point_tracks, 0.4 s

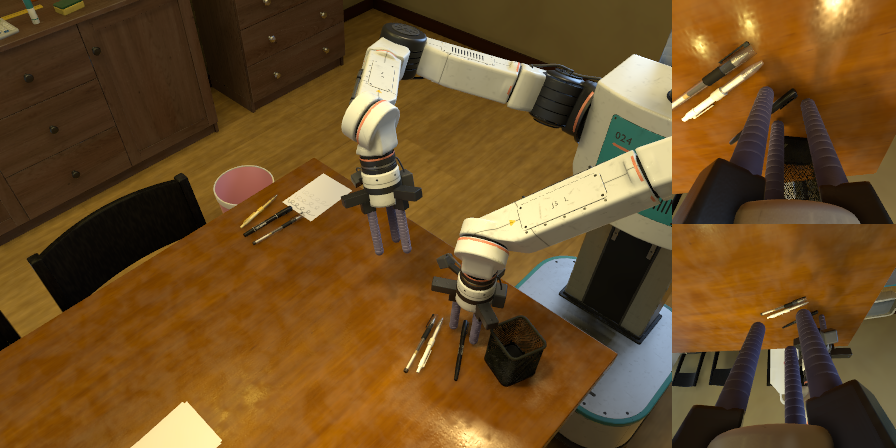R 110 39 1081, 21 89 41, 22 -45 87, 44. L 262 205 1128, 5 70 71, 73 -51 45, 40. Camera 975, -5 -70 -71
0: (382.0, 185.8, 1.031)
1: (390.6, 251.9, 1.053)
2: (395.0, 235.6, 1.108)
10: (474.2, 288.7, 1.043)
11: (476.2, 317.5, 1.141)
12: (457.5, 335.4, 1.114)

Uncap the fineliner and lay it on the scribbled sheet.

0: (382.4, 186.0, 1.031)
1: (391.1, 252.1, 1.053)
2: (395.4, 235.7, 1.108)
10: (473.9, 289.5, 1.045)
11: (475.9, 318.2, 1.143)
12: (457.2, 336.0, 1.116)
